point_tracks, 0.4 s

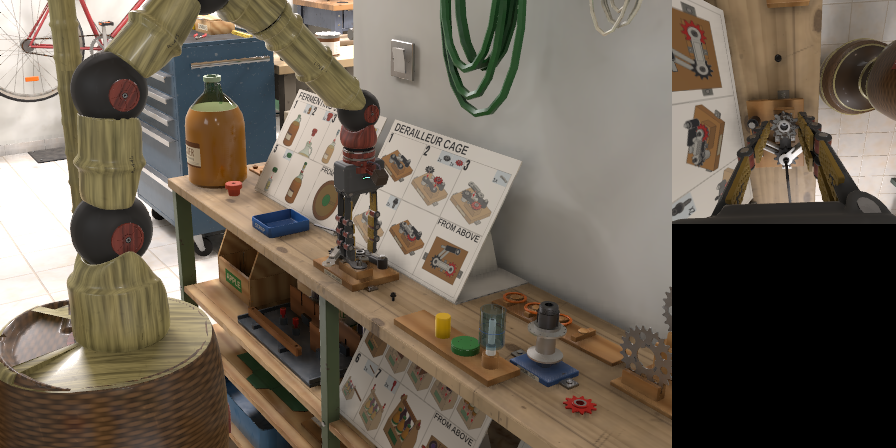R 48 43 1692, 2 94 35, -86 19 -48, 45. Base. Camera 708, -1 -94 -35
0: (358.3, 187.9, 1.651)
1: (372.3, 241.1, 1.708)
2: (345.2, 247.7, 1.677)
base: (0.000, 0.000, 0.000)

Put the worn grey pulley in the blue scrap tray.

0: (331.5, 162.1, 1.649)
1: (353.1, 209.5, 1.718)
2: (330.1, 220.0, 1.696)
